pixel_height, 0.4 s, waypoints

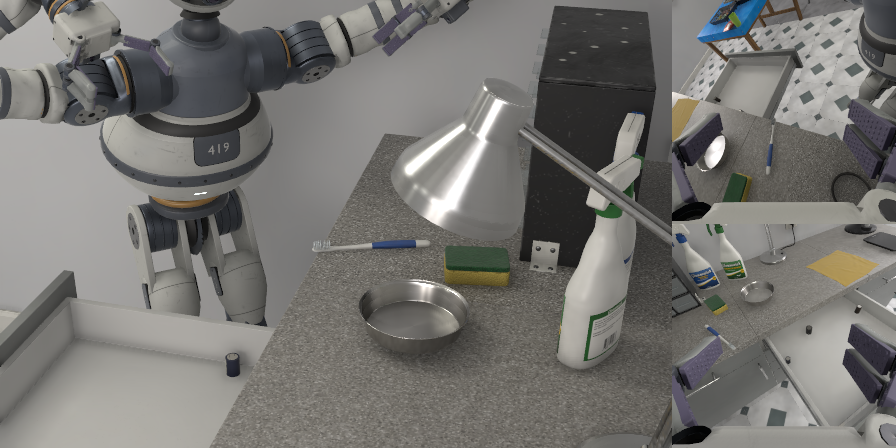R -287 465 1314, 64 49 -60, -72 10 -69, 120. L 88 461 1525, -74 55 -39, -16 42 89, 120. Camera 886, 0 46 89, 100 -1 0

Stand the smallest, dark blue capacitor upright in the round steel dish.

R177172330468467492500 L388040425
